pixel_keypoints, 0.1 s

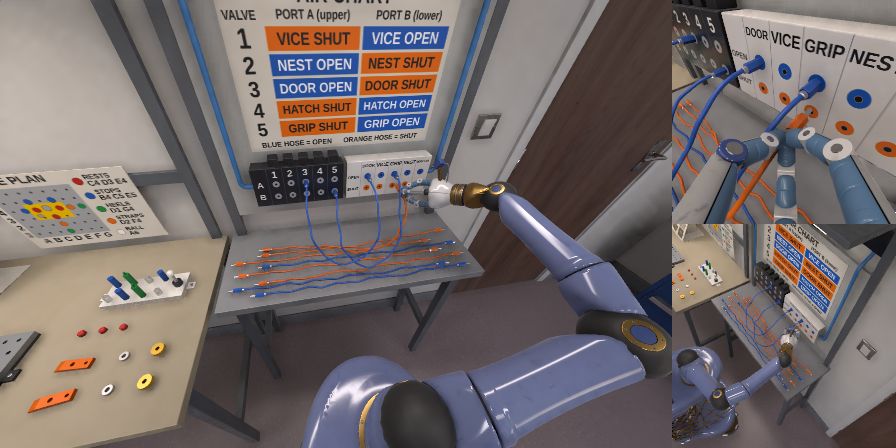R 222 -103 726, -70 -14 70, 70 0 71, 1, tips 0 -6 147, 7 6 147, -7 7 148. Base. Head -10 41. Camera 617, 0 -75 -66

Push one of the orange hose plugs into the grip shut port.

R605454500566451505568452496t500512493i500499500m516487489 B500500500
